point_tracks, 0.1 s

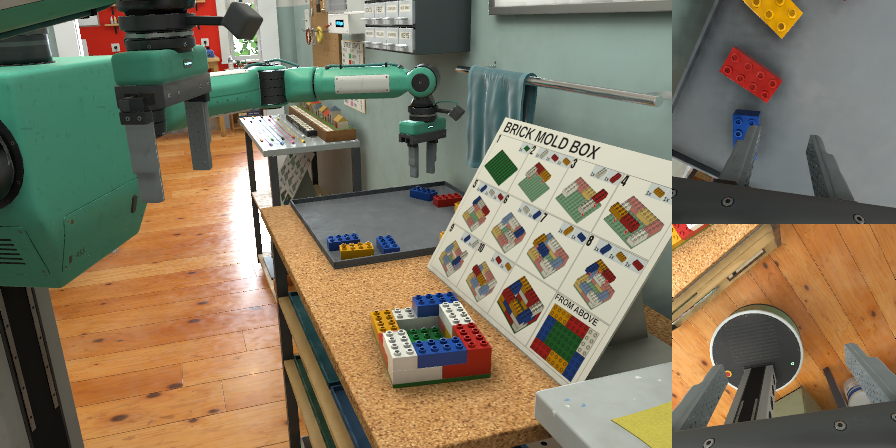R -159 -52 603, 5 94 33, -18 34 -92, 110. L 205 -128 1413, 4 94 33, -79 23 -57, 44. Base. Camera 451, -5 -94 -33
0: (160.8, 48.6, 0.563)
1: (202.3, 156.7, 0.663)
2: (147.7, 190.0, 0.543)
10: (421.9, 118.7, 1.373)
11: (411.9, 171.7, 1.395)
12: (430.8, 166.8, 1.431)
base: (0.000, 0.000, 0.000)

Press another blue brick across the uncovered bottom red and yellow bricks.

0: (160.7, 48.7, 0.563)
1: (202.2, 156.8, 0.663)
2: (147.6, 190.1, 0.543)
10: (422.7, 123.0, 1.412)
11: (413.2, 174.6, 1.433)
12: (431.0, 169.6, 1.471)
